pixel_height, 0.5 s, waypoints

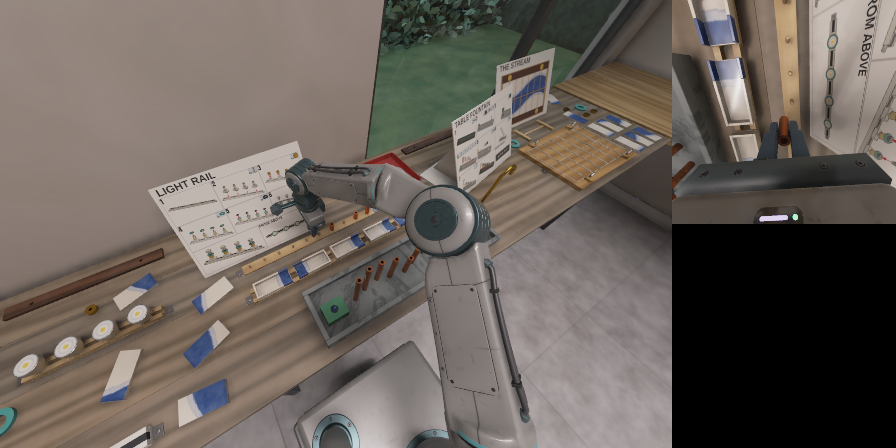R -76 631 432, 1 100 0, -50 1 87, 15. Base. Head 60 54. Camera 717, 0 81 58, 100 0 0

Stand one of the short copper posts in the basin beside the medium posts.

R377234095500500501493
